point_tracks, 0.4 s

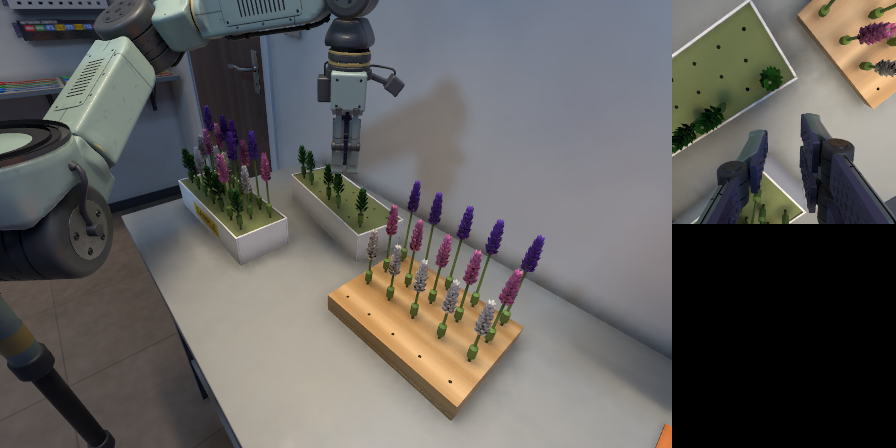R 15 -113 594, -3 82 57, -2 57 -82, 25. Base. Camera 461, 2 -82 -56
0: (347.1, 86.2, 0.526)
1: (343.7, 153.2, 0.612)
2: (343.9, 163.6, 0.575)
base: (0.000, 0.000, 0.000)

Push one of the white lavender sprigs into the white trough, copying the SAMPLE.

0: (371.1, 109.0, 0.461)
1: (360.3, 180.5, 0.546)
2: (369.6, 193.9, 0.511)
